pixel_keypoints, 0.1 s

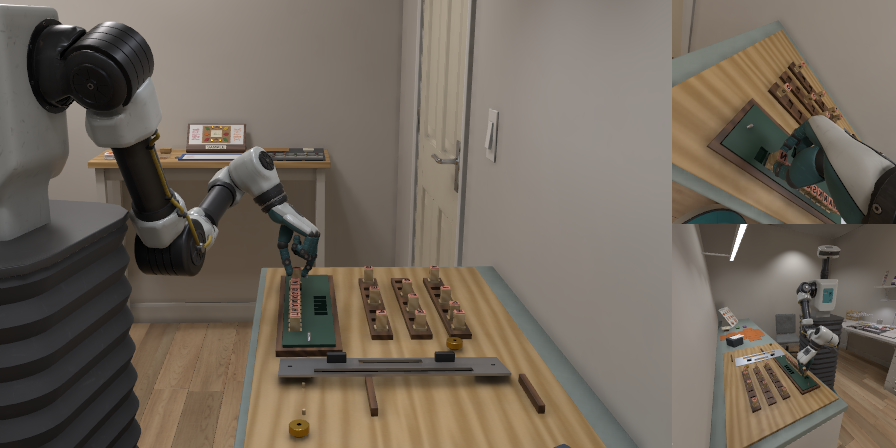R -80 93 1494, -10 99 6, 99 10 8, 4, tips 15 35 124, 15 62 125, 7 45 63, -10 42 56, -22 42 51. Base. Camera 546, 1 -97 -26

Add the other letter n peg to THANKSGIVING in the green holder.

R466481502456568502465570501t501512496i502488496m500500500r500500501l500500500 B500500500
